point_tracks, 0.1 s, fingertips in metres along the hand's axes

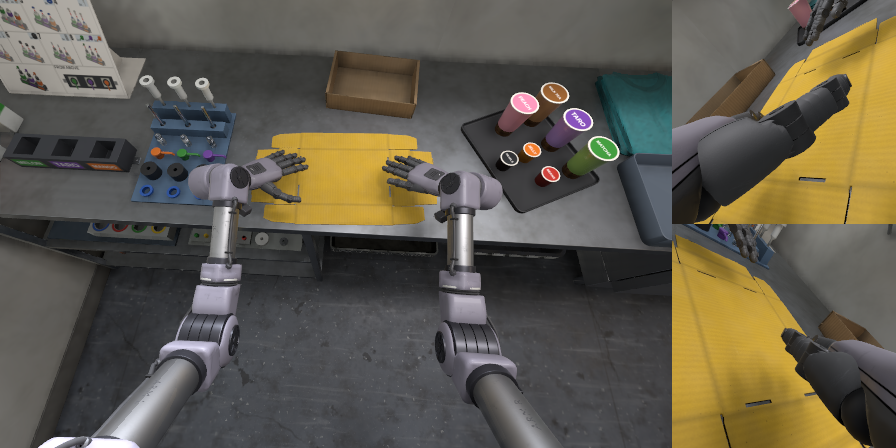R 208 -87 821, -10 26 96, -66 -74 13, 28, tips 55 104 75, 30 143 97, 5 151 105, -20 145 98, -44 120 89. L -163 -99 823, 11 26 96, -74 67 -10, 69, tips 104 -65 62, 30 -143 97, 5 -153 102, -20 -145 98, -45 -124 83. Base. Head 3 69. Camera 1613, 0 -36 -93
0: (425.2, 174.5, 0.706)
1: (414.2, 198.4, 0.818)
2: (402.4, 186.0, 0.824)
3 thumb: (0.055, 0.104, 0.075)
4 index: (0.030, 0.143, 0.097)
5 middle: (0.005, 0.151, 0.105)
6 ring: (-0.020, 0.145, 0.098)
7 little: (-0.044, 0.120, 0.089)
10: (263.1, 169.7, 0.708)
11: (265.9, 198.5, 0.818)
12: (289.5, 178.1, 0.827)
13 thumb: (0.104, -0.065, 0.062)
14 index: (0.030, -0.143, 0.097)
15 middle: (0.005, -0.153, 0.102)
16 ring: (-0.020, -0.145, 0.098)
17 little: (-0.045, -0.124, 0.083)
base: (0.000, 0.000, 0.000)
head: (0.057, 1.200)

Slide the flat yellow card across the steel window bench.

0: (422.9, 178.7, 0.724)
1: (412.4, 201.4, 0.836)
2: (401.0, 189.3, 0.843)
4 index: (0.030, 0.143, 0.098)
5 middle: (0.005, 0.154, 0.101)
7 little: (-0.044, 0.122, 0.085)
10: (265.0, 174.0, 0.727)
11: (267.4, 201.7, 0.837)
12: (290.6, 181.6, 0.846)
13 thumb: (0.104, -0.065, 0.061)
15 middle: (0.005, -0.153, 0.103)
16 ring: (-0.020, -0.144, 0.098)
17 little: (-0.045, -0.124, 0.084)
